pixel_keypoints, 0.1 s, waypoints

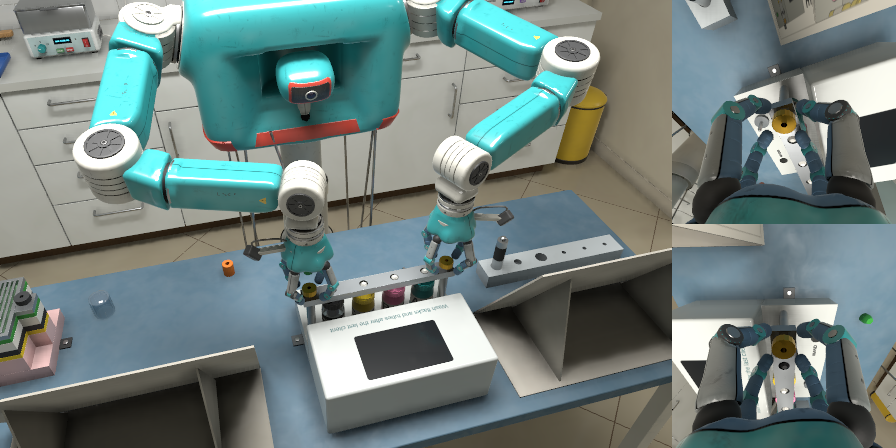R -46 112 922, 1 76 65, 53 -56 64, 41, tips 0 -27 123, 27 0 123, 0 28 123, -27 0 123. L 200 67 966, 2 76 65, 66 48 -58, 41, tips 0 27 123, 28 0 123, 0 -27 123, -28 0 123. Base. Camera 838, -2 -76 -65

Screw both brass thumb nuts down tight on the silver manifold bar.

R469518499471606506474582494t500511500i488500500m500489499r513500500 L616477500618558512598548488t500489500i489500499m500510499r511500499 B501500501
